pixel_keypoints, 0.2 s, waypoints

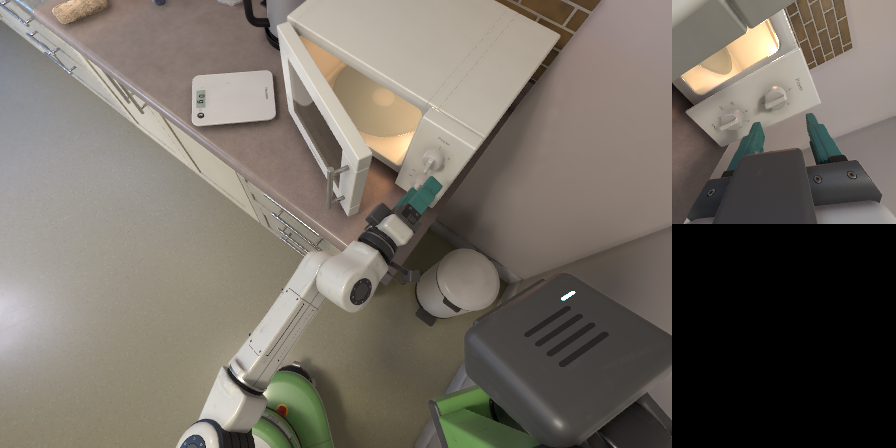R 160 -60 619, 64 -71 30, 25 -18 -95, 61. Camera 1659, 4 -36 -93

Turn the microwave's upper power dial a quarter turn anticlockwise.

R548503518577446516594424517
